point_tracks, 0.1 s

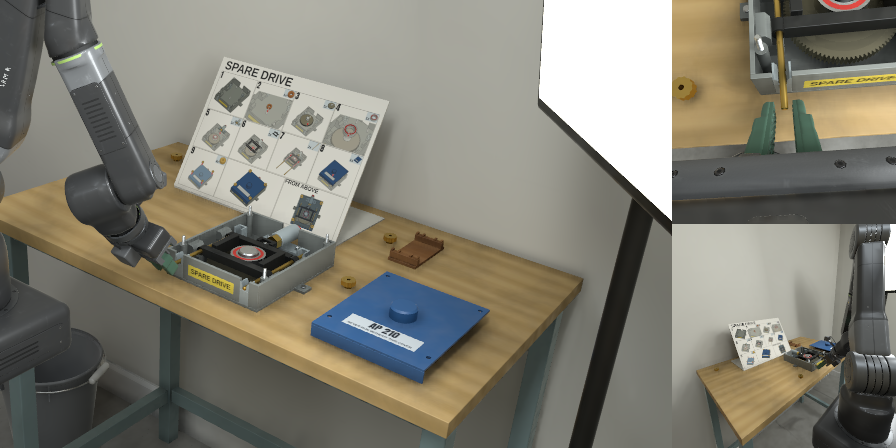R -288 68 1442, 29 50 82, 83 29 -47, 16. Base. Camera 716, 9 -91 -41
0: (129.4, 228.0, 1.344)
1: (155.9, 260.2, 1.450)
2: (171.7, 266.9, 1.433)
base: (0.000, 0.000, 0.000)

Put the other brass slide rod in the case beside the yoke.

0: (123.8, 230.4, 1.334)
1: (150.9, 262.8, 1.441)
2: (166.7, 269.5, 1.424)
